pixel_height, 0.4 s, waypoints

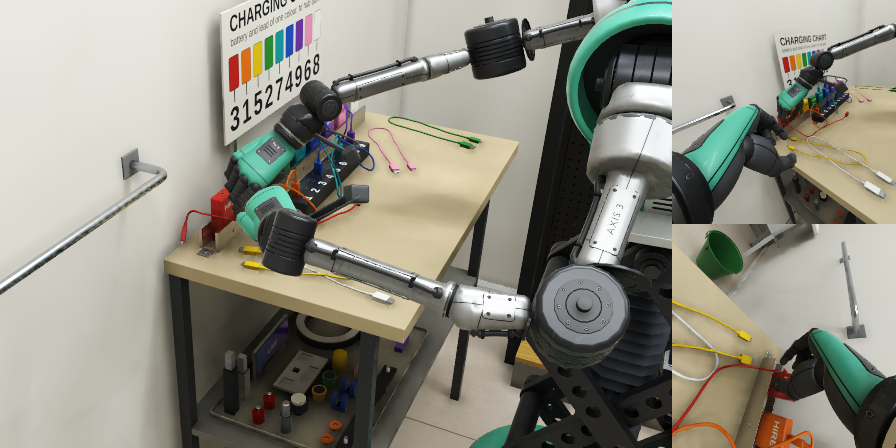R -130 659 1201, -39 88 26, -56 0 -83, 12, tips 15 28 125, 15 65 125, 6 44 74, -10 40 66, -21 39 60. L -43 582 990, 19 78 60, 53 43 -73, 14, tips 15 -27 125, 15 -68 126, 7 -43 74, -10 -41 66, -21 -39 60. Base. Camera 744, 2 50 87, 100 -4 0

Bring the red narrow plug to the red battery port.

R245221054500500500501t499500500i499500500m500500500r500500500l500500501 L290230162500500500499t500500500i500500500m500500500l500500500 B500500500
